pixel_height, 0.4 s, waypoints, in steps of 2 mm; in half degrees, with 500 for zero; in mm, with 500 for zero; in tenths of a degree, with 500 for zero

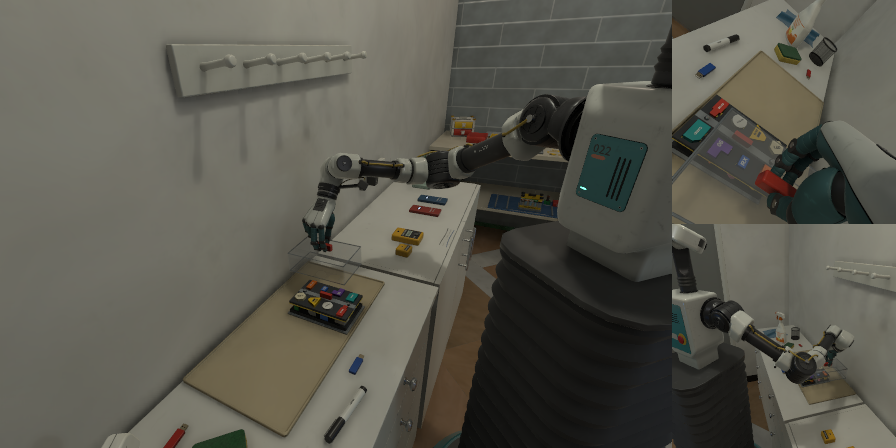R -49 500 864, 0 100 0, -46 0 -89, 9, tips 15 35 124, 24 59 125, 6 59 126, -10 41 58, -21 41 53. Base. Camera 1487, -1 45 89, 100 3 0

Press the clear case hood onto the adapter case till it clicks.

R323259496499500500491t501514496i499494498m499492497r500501499l500501498 B500500500
